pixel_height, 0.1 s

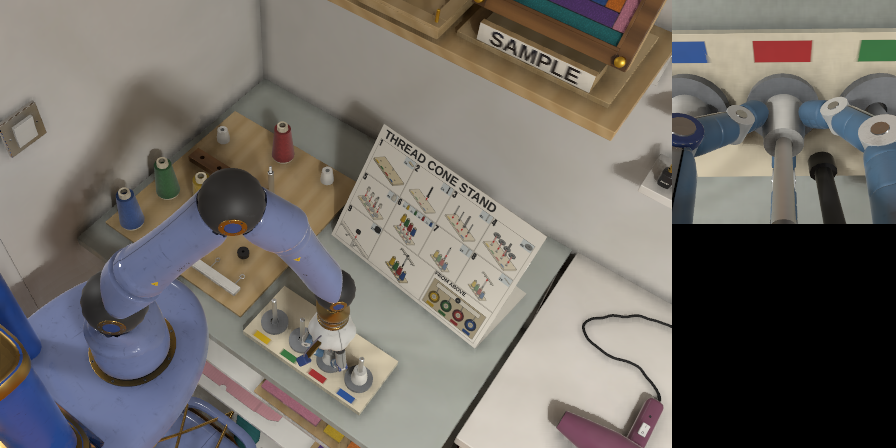R 47 1389 698, 1 100 2, -40 -1 92, 25, tips 0 -21 147, 18 10 147, -17 10 146. Base. Camera 1439, 3 80 59, 100 -4 0

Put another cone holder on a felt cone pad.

R330352051500497500499t500499500m500500500 B500500500
